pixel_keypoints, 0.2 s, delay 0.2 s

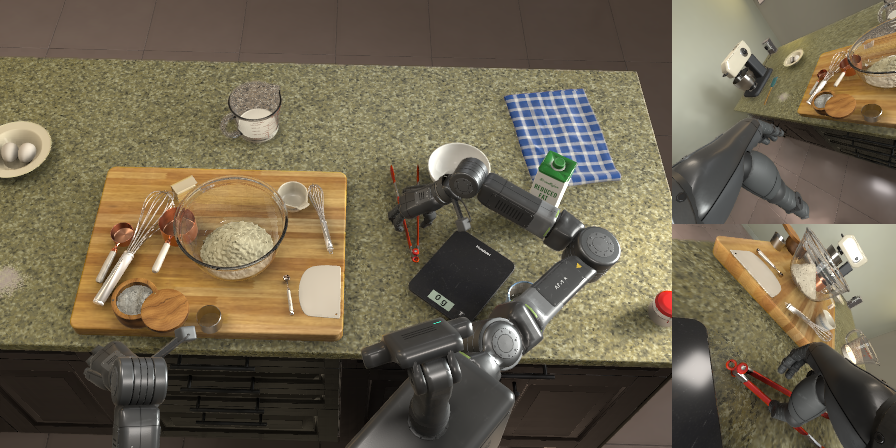R 183 1 1768, -1 44 90, -100 3 -3, 41, tips 15 19 124, 24 75 125, 6 75 125, -10 41 66, -21 39 60. L -354 269 1272, -1 56 83, 74 56 -37, 96, tips 15 12 123, 21 -106 124, 4 -106 125, -13 -107 122, -28 -104 102. Camera 2430, 0 -56 -83

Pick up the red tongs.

R581464502587497501565499502t500500500i500499500m500499500r500500500l500500499 L280686500318762500275698500
